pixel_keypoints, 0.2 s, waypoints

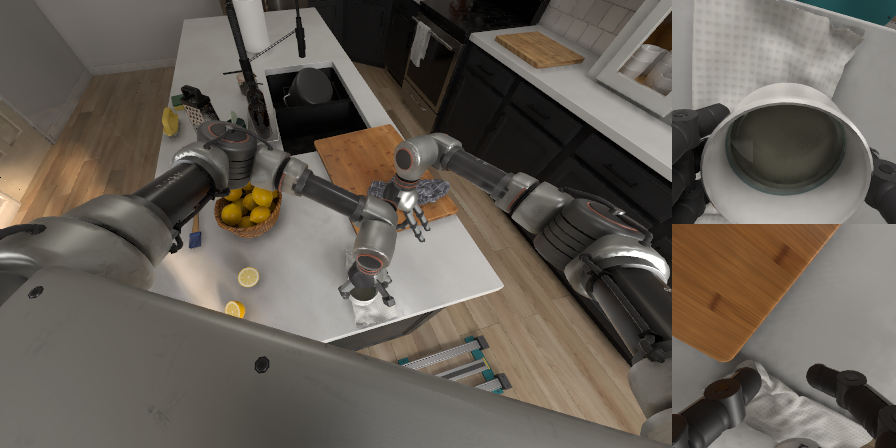R 166 -5 740, -7 66 75, 88 39 -26, 28, tips 0 -24 145, 23 102 129, 0 22 147, -23 99 132. L 74 173 674, -1 56 83, -90 35 -24, 81, tips 0 52 145, 23 -41 147, 0 -47 147, -23 -42 147. Base. Head 15 56. Camera 722, 0 -56 -83

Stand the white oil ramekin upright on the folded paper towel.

R567449498547488500565500496t500499500i500500501m500501500r500504496 L532549526513587526539568519t500482500i500511499m500516499r500511499
